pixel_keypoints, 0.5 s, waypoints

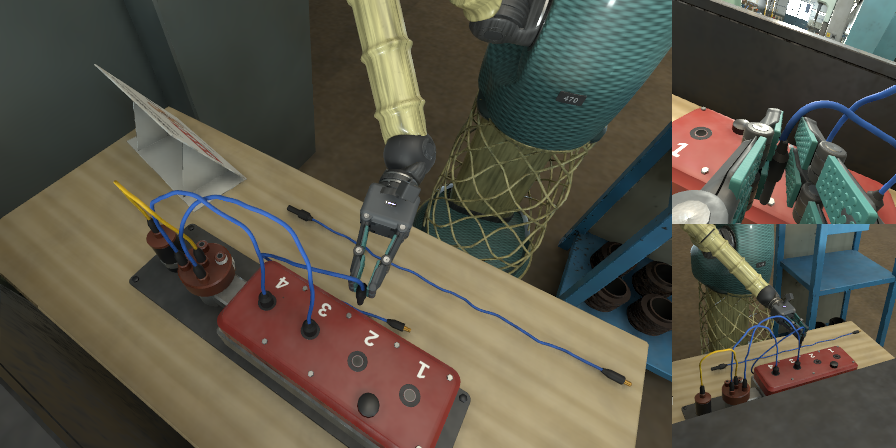R 42 82 530, -36 87 -35, -93 -31 19, 16. Camera 1566, 1 -59 -81

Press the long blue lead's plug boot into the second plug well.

R559556454540674435520661437
